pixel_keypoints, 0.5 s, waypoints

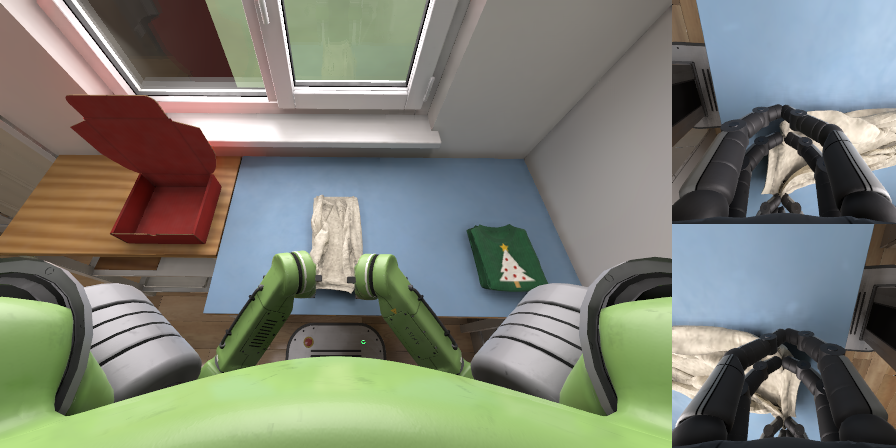R 79 168 701, 0 28 96, 0 96 -28, 0, tips 18 -3 147, 18 6 148, -18 5 147, -18 -10 147. L -83 165 702, 0 29 96, 0 -96 29, 0, tips 18 2 147, 18 -7 148, -18 -8 147, -18 8 148. Base. Head 0 62. Camera 750, 0 -47 -88

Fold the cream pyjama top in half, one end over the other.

R533557465527564469528574467t500531478i500455464m500459467r500544467 L463554466469561470468571468t500469478i500544465m500544466r500455465 B500500500
